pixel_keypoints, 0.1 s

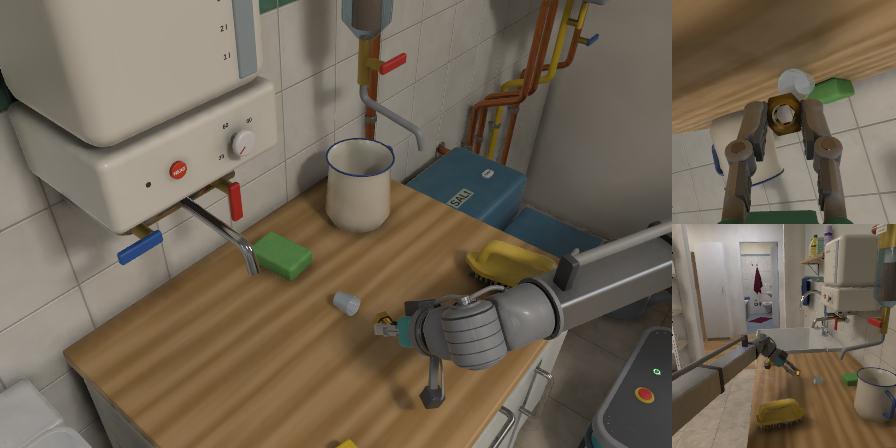R 82 158 906, -45 12 89, -89 6 -46, 19. Camera 1613, 1 -77 -64

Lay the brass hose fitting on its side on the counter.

R592666491558652493540662499
